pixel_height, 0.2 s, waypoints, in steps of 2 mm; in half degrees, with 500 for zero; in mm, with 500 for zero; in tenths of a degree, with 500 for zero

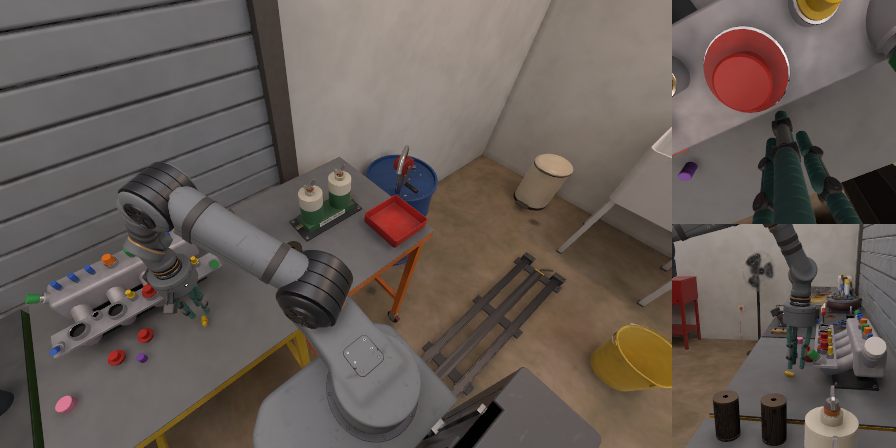R -401 818 379, 3 100 -6, 56 3 83, 30. Base. Camera 1711, 0 76 65, 100 0 0

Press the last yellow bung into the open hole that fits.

R198308446500501500500 B500501500
